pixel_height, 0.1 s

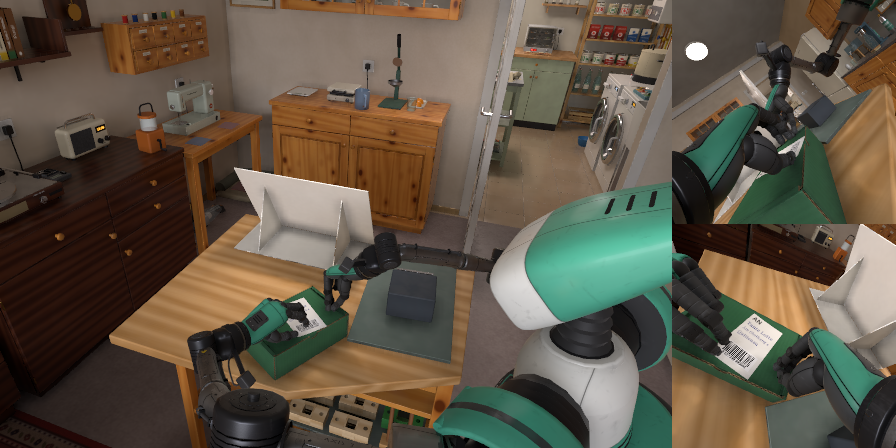R 13 703 837, -18 97 -16, -67 0 74, 0, tips 12 40 121, 23 48 125, 4 49 125, -10 41 60, -22 40 55. L -61 695 751, 53 66 53, -55 74 -38, 18, tips 15 -29 125, 23 -62 126, 6 -62 126, -10 -40 66, -21 -39 59. Base. Camera 791, 2 49 87, 100 -3 0

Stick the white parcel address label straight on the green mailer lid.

R331306082499500499500t500501499m500500500r500500499l500500500 L297326096500500500497t500497500i500500500m500500500r500500500l500500500 B500500500
